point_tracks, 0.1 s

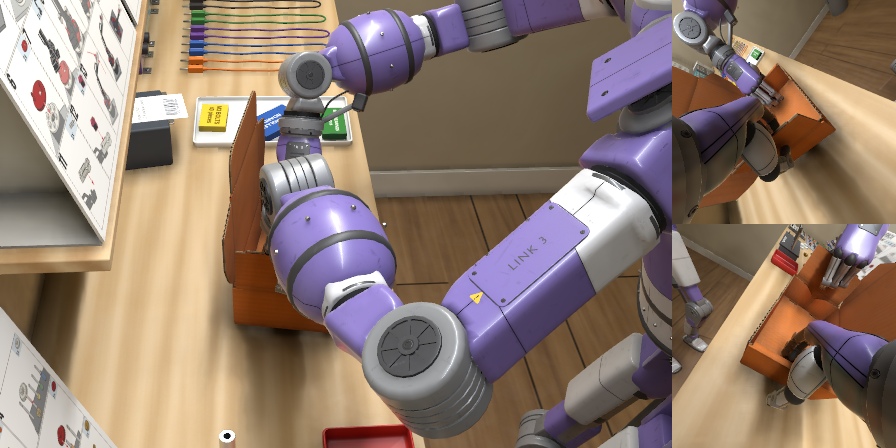R -43 4 1426, 0 75 67, -13 66 -74, 66, tips 15 6 125, 21 87 126, 4 87 125, -12 87 121. L -67 77 1225, -26 83 49, -10 49 -87, 0, tips 19 -37 109, 20 -51 106, 7 -45 63, -10 -44 56. Base. Camera 909, 4 -78 -62
0: (304.0, 161.6, 1.346)
1: (310.2, 206.6, 1.458)
2: (301.3, 245.0, 1.395)
3: (0.015, 0.006, 0.125)
4: (0.021, 0.087, 0.126)
5: (0.004, 0.087, 0.125)
6: (-0.012, 0.087, 0.121)
10: (305.0, 204.7, 1.166)
11: (281.0, 288.1, 1.216)
12: (283.3, 279.6, 1.233)
13: (0.019, -0.037, 0.109)
14: (0.020, -0.051, 0.106)
15: (0.007, -0.045, 0.063)
16: (-0.010, -0.044, 0.056)
base: (0.000, 0.000, 0.000)

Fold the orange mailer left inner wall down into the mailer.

0: (304.4, 176.3, 1.359)
1: (313.2, 213.5, 1.476)
2: (303.7, 257.8, 1.412)
5: (0.001, 0.101, 0.128)
10: (303.7, 203.4, 1.166)
11: (280.0, 286.7, 1.217)
12: (282.3, 278.2, 1.234)
13: (0.020, -0.054, 0.096)
14: (0.021, -0.044, 0.102)
16: (-0.010, -0.043, 0.056)
